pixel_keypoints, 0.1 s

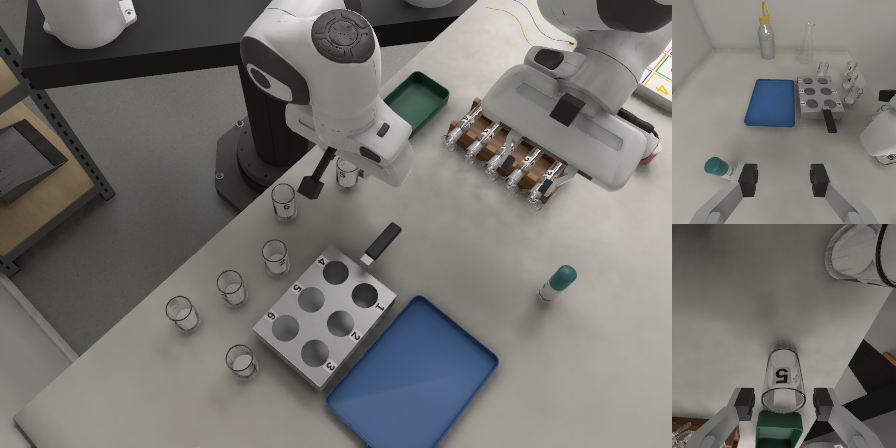R 18 -97 863, 4 38 92, -83 -50 24, 50. L 244 -65 707, -57 82 11, -77 -57 28, 45. Camera 1589, 1 -45 -89

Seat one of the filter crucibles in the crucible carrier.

R509349514530427512492397512 L747304500
